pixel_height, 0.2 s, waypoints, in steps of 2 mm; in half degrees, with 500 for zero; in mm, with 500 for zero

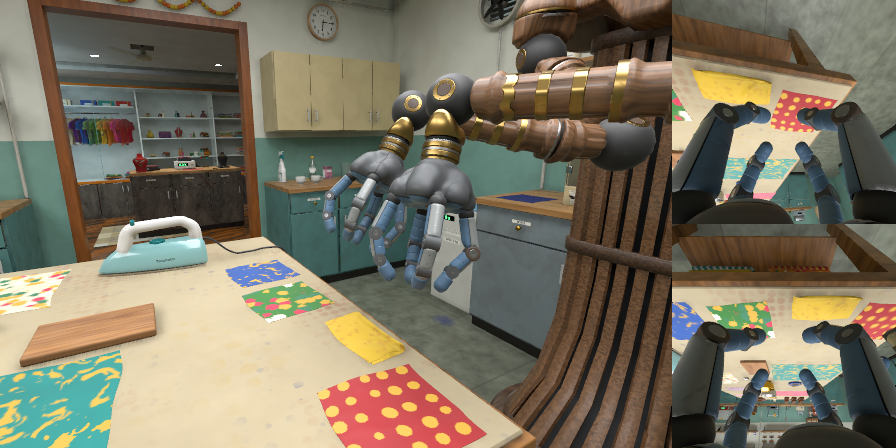R 33 187 707, -44 86 -24, -20 -36 -91, 77, tips 0 -48 178, 49 0 179, 0 48 179, -48 0 179. L 120 205 522, -23 93 -27, 97 21 -12, 59, tips 0 39 179, 40 0 179, 0 -39 179, -39 0 179. Camera 1211, 0 23 97, 100 2 0

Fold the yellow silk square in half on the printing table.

R353234512500500500501t500499500i500500500m500500500r499500500 L415272504499500502499t500500500i501500501m500500500r500500500
